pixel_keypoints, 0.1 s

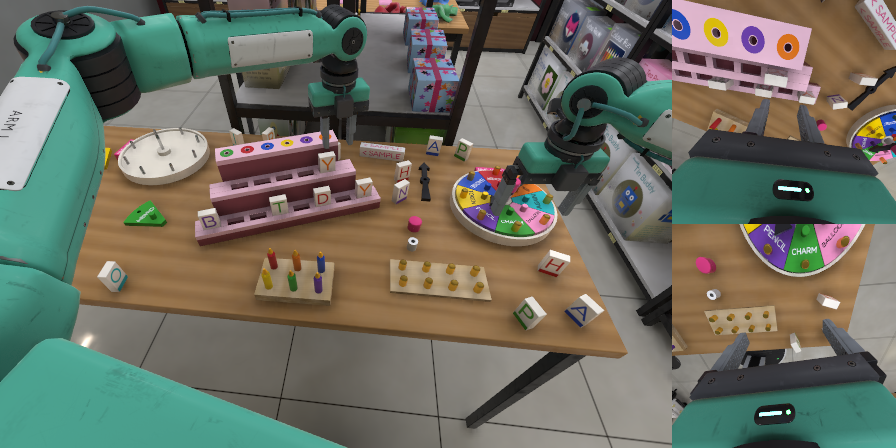R 345 -29 577, 1 67 74, 100 0 -1, 110. L 4 -181 705, -1 67 75, 96 -20 19, 42. Base. Camera 1391, 0 -67 -74

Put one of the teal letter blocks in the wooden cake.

R729389498 L502292498 B503501502
